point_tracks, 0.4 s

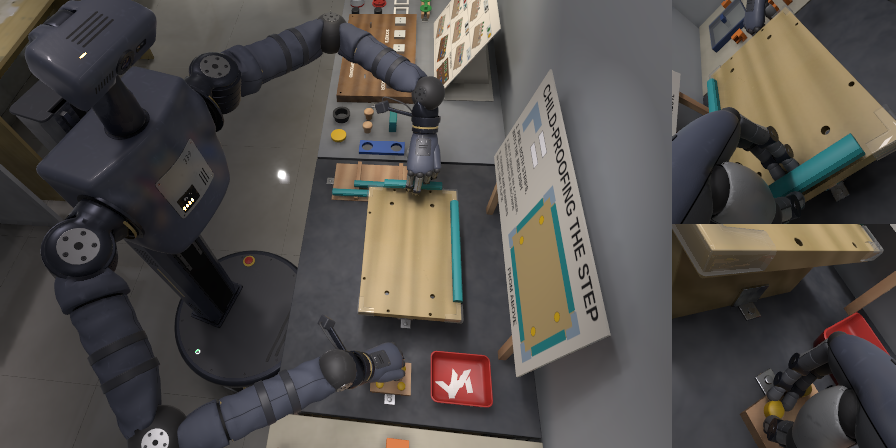R 105 320 981, 7 53 85, 92 -37 15, 10, tips 15 32 124, 23 58 125, 7 57 125, -10 43 57, -22 42 52. L 193 -102 1080, 8 52 85, 12 -85 51, 15, tips 15 -32 124, 24 -62 125, 7 -62 125, -10 -42 56, -22 -41 51. Base. Camera 1035, -7 -53 -85
0: (382.3, 349.3, 0.880)
1: (375.2, 367.0, 0.979)
2: (387.2, 361.4, 0.984)
3: (0.015, 0.032, 0.124)
4: (0.023, 0.058, 0.125)
5: (0.007, 0.057, 0.125)
6: (-0.010, 0.043, 0.057)
7: (-0.022, 0.042, 0.052)
10: (416.4, 150.2, 0.978)
11: (412.6, 176.7, 1.089)
12: (412.2, 187.8, 1.071)
13: (0.015, -0.032, 0.124)
14: (0.024, -0.062, 0.125)
15: (0.007, -0.062, 0.125)
16: (-0.010, -0.042, 0.056)
17: (-0.022, -0.041, 0.051)
base: (0.000, 0.000, 0.000)

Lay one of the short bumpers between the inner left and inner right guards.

0: (382.2, 350.5, 0.884)
1: (377.1, 367.1, 0.984)
2: (385.1, 363.3, 0.987)
3: (0.015, 0.043, 0.121)
4: (0.022, 0.053, 0.123)
5: (0.006, 0.053, 0.123)
6: (-0.010, 0.043, 0.056)
7: (-0.021, 0.042, 0.051)
10: (417.1, 151.7, 0.982)
11: (413.0, 180.7, 1.089)
12: (412.9, 187.0, 1.079)
13: (0.017, -0.050, 0.118)
14: (0.022, -0.053, 0.122)
15: (0.006, -0.052, 0.121)
16: (-0.011, -0.042, 0.056)
17: (-0.021, -0.041, 0.052)
